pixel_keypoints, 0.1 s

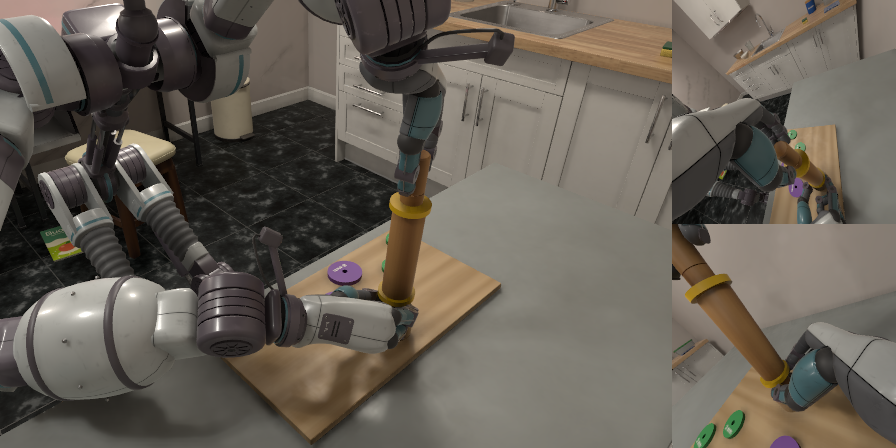R 83 121 782, 48 -1 88, 84 30 -45, 11, tips 26 35 153, 24 78 155, 9 56 79. L 93 -68 663, -2 83 55, -28 52 -81, 39, tips 22 -28 153, 34 -88 154, 9 -88 154. Camera 1411, 2 -84 -55

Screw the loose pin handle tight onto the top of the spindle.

R519643500549618497562624503t507531489i504472490m500500500 L585273499571433496578400502t501501500i500500500m499500500
